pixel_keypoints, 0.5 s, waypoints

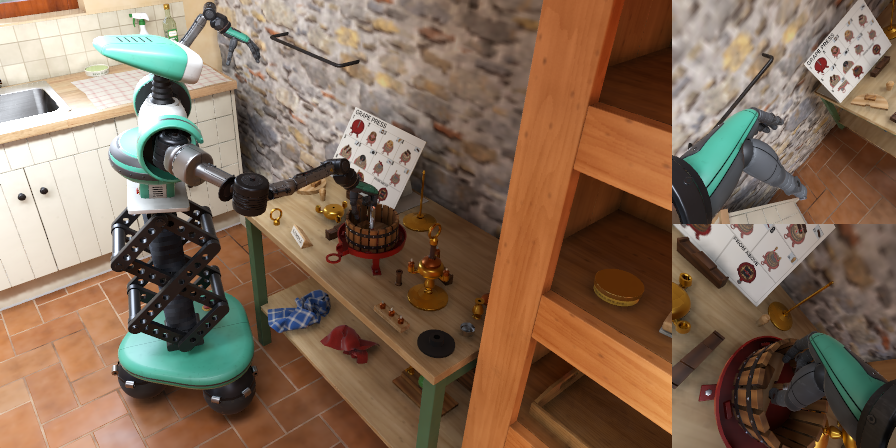R 95 -36 1904, 9 91 41, 81 -30 51, 30, tips 15 16 125, 14 78 125, 6 45 63, -10 43 56, -22 42 51. L -368 -644 2266, 0 84 54, -95 17 -26, 96, tips 15 12 123, 21 -106 124, 4 -106 125, -13 -107 122, -28 -104 102. Base. Camera 1889, -1 -84 -55

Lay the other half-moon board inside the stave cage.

R513403524511457523523449526t500495500i500505500m500499510r500498508l500499504 L404210500 B500500500
